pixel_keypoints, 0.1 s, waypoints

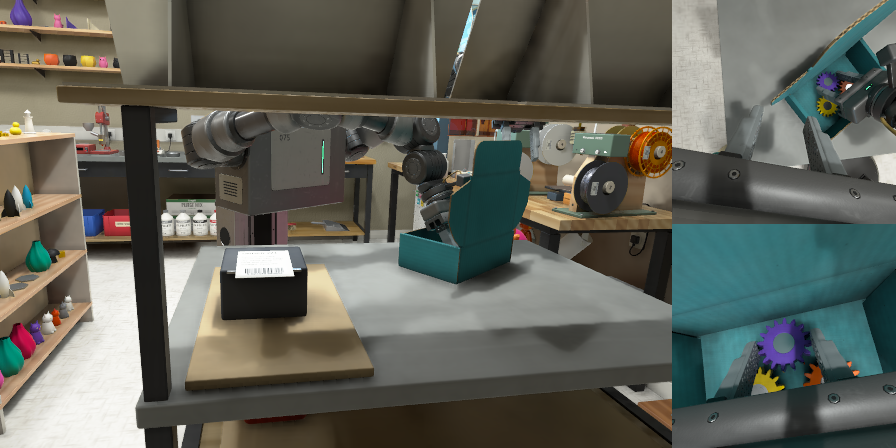R 268 64 904, 37 90 -22, -73 14 -67, 56. L 406 -152 965, -8 96 -28, -99 -5 10, 45. Base. Camera 289, 3 -97 -23

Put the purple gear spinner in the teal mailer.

R605472500637545498620554503 L682325498669397498699398499 B500500500
